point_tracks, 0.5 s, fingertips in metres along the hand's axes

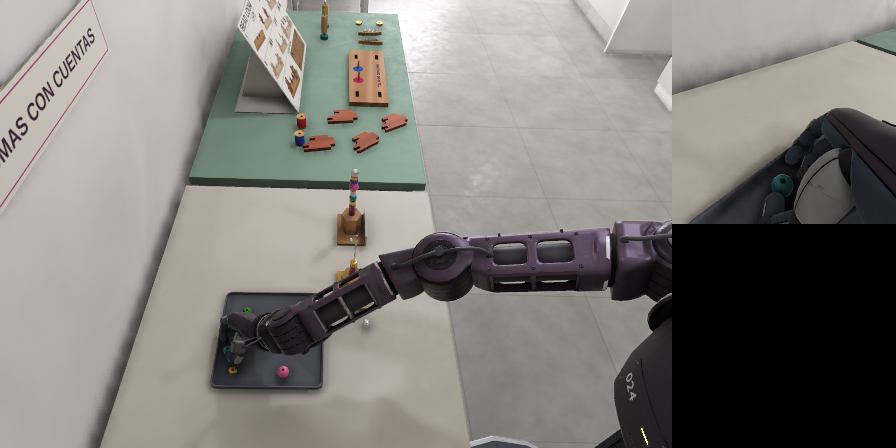R -210 239 888, -50 75 44, -44 -65 62, 18, tips 14 18 90, 14 61 92, 5 37 62, -8 33 55, -18 33 50. Base. Camera 832, 3 -67 -74
0: (250.7, 306.6, 0.835)
1: (227.3, 357.3, 0.876)
2: (221.5, 340.8, 0.899)
3 thumb: (0.014, 0.018, 0.090)
4 index: (0.014, 0.061, 0.092)
5 middle: (0.005, 0.037, 0.062)
6 ring: (-0.008, 0.033, 0.055)
7 little: (-0.018, 0.033, 0.050)
base: (0.000, 0.000, 0.000)

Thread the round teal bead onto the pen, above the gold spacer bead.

0: (251.2, 307.2, 0.834)
1: (227.7, 357.5, 0.875)
2: (222.1, 341.8, 0.898)
3 thumb: (0.014, 0.021, 0.090)
4 index: (0.014, 0.058, 0.092)
